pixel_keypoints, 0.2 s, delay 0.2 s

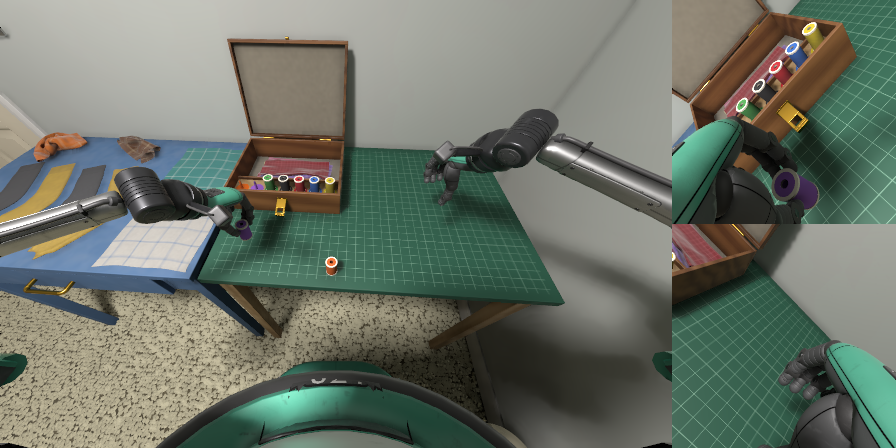R 239 -84 536, 0 61 80, -14 -79 60, 60, tips 15 9 124, 21 84 125, 4 85 126, -13 85 122, -28 87 110. L -226 5 533, -1 61 79, -33 75 -58, 22, tips 15 -28 124, 24 -66 126, 7 -65 125, -10 -43 56, -22 -42 50. Base. Head 0 48. Camera 546, 0 -61 -79

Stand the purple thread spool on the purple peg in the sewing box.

R620380501604462505593431497i500500500m500500500r500500500 L385412534402478538408466521t502483495i499509498m499507498r500500500l500500500 B500500500
